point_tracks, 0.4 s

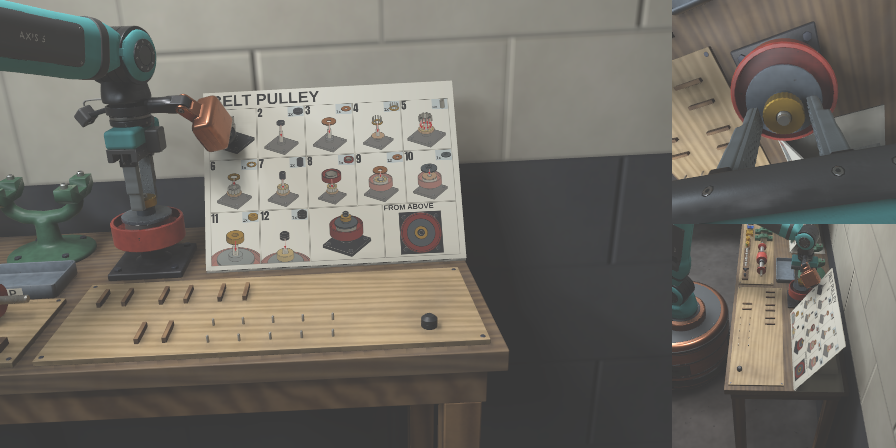R -311 -43 1005, 5 93 36, 8 -36 93, 45. Camera 418, -5 -93 -36
0: (130.9, 123.2, 0.962)
1: (135.5, 203.2, 0.974)
2: (150.2, 190.3, 1.035)

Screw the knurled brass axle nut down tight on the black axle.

0: (130.1, 123.0, 0.960)
1: (138.0, 198.1, 0.996)
2: (147.9, 194.4, 1.011)
